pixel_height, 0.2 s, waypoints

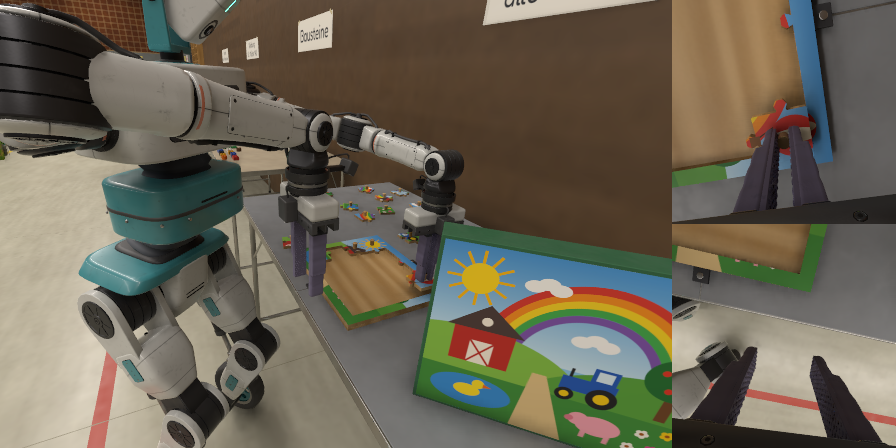R -38 330 505, 0 100 0, 49 0 -87, 58. L 223 409 658, 0 100 0, 92 1 40, 12. Base. Camera 458, 2 40 92, 100 -4 0

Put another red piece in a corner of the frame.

R306278128 L423276042500500500488 B500500500
